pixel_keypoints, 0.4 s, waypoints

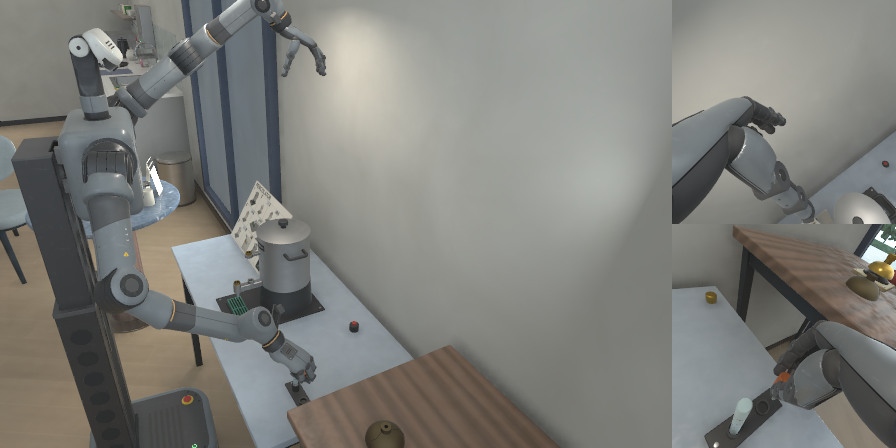R -92 424 1315, 11 75 65, 85 27 -45, 9, tips 17 35 124, 25 60 125, 6 61 124, -13 41 62. L -97 -457 1385, -2 89 46, -93 16 -34, 96, tips 17 13 122, 29 -106 123, 6 -107 125, -18 -107 121. Base. Camera 1115, 2 -89 -46

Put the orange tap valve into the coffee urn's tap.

R460682498464716497470720500t501507498i500496499m500497499r500500499 L467204499448270499485268499 B500500500
